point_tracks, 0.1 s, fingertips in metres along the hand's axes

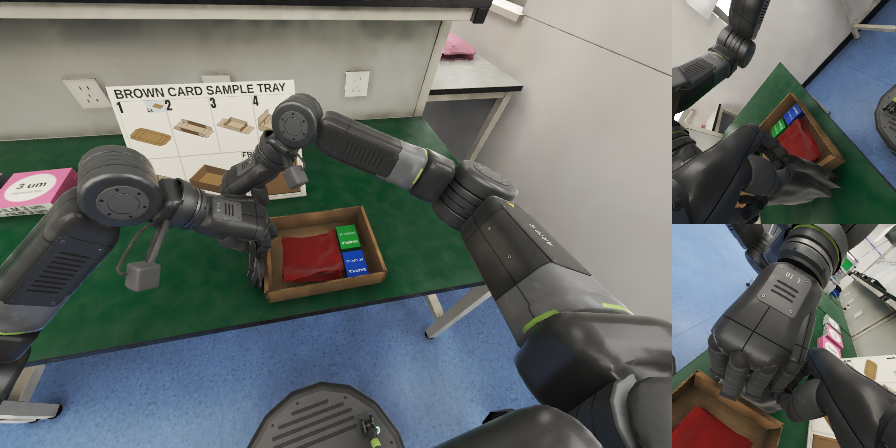R -171 -13 506, -8 63 78, -97 12 -20, 0, tips 17 44 122, 22 59 125, 4 58 124, -13 53 122, -28 55 110. L -152 44 462, -9 46 88, -97 15 -18, 0, tips 16 -43 123, 20 -58 126, 4 -57 125, -13 -52 122, -27 -54 109. Base. Head -17 43. Camera 536, 5 -62 -78
0: (237.5, 169.5, 0.413)
1: (255.6, 215.8, 0.508)
2: (245.4, 216.9, 0.504)
3 thumb: (0.017, 0.044, 0.122)
4 index: (0.022, 0.059, 0.125)
5 middle: (0.004, 0.058, 0.124)
6 ring: (-0.013, 0.053, 0.122)
7 little: (-0.028, 0.055, 0.110)
10: (236.2, 215.5, 0.356)
11: (247.5, 247.9, 0.460)
12: (258.6, 246.2, 0.464)
13 thumb: (0.016, -0.043, 0.123)
14 index: (0.020, -0.058, 0.126)
15 middle: (0.004, -0.057, 0.125)
16 ring: (-0.013, -0.052, 0.122)
17 little: (-0.027, -0.054, 0.109)
base: (0.000, 0.000, 0.000)
head: (-0.301, 0.750)

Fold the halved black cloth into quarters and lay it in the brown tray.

0: (248.5, 170.1, 0.420)
1: (264.0, 215.9, 0.515)
2: (253.9, 217.0, 0.511)
3 thumb: (0.018, 0.067, 0.110)
4 index: (0.020, 0.041, 0.118)
5 middle: (0.004, 0.052, 0.121)
6 ring: (-0.013, 0.054, 0.122)
7 little: (-0.027, 0.055, 0.110)
10: (248.9, 215.2, 0.361)
11: (256.6, 247.3, 0.466)
12: (267.6, 245.6, 0.469)
13 thumb: (0.016, -0.053, 0.119)
14 index: (0.020, -0.049, 0.123)
15 middle: (0.004, -0.054, 0.124)
16 ring: (-0.013, -0.052, 0.121)
head: (-0.303, 0.750)
